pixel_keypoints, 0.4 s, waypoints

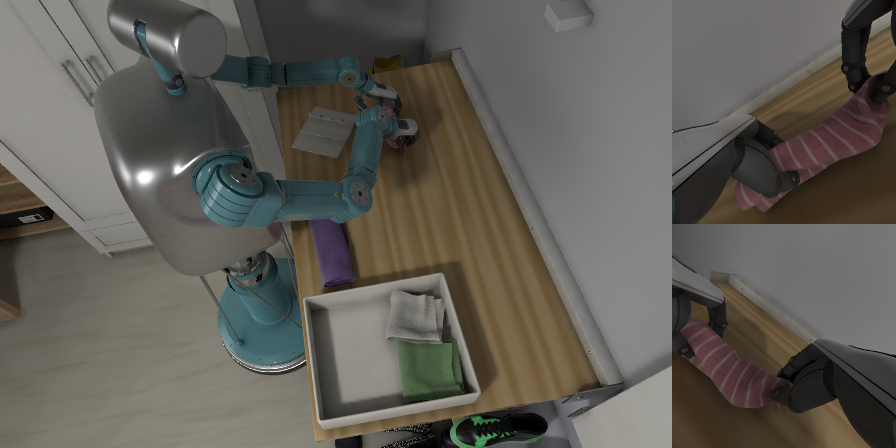R 206 -254 1411, 8 35 93, 95 -31 4, 1, tips 15 41 123, 22 56 125, 4 58 125. L 175 -354 1515, 17 66 73, -95 31 -5, 17, tips 15 -32 124, 21 -63 125, 4 -64 125. Base. Camera 1915, -11 -54 -84

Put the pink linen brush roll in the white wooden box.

R568344500564377500567376500t502517493i499489496m500494498 L548293500545343500557338500t500505501i500496501m500496500 B500500500
